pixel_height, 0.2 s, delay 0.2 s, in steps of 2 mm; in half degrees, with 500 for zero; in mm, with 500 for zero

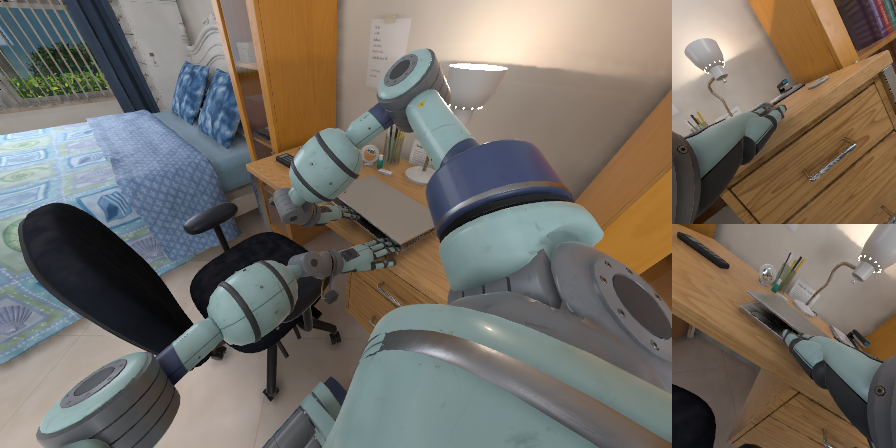R -15 471 503, 11 99 11, 73 -16 66, 28, tips 55 104 74, 27 144 97, 5 150 106, -17 142 101. L 103 511 381, 41 89 18, -75 44 -48, 29, tips 56 -104 74, 27 -143 96, 4 -154 101, -18 -145 97. Camera 1206, 1 65 76, 100 -1 0

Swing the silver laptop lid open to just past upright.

R333231365508498491503t500500500i500500500m499507491r499503496 L369277340495501505485t500500500i499503504m500510510r502518516
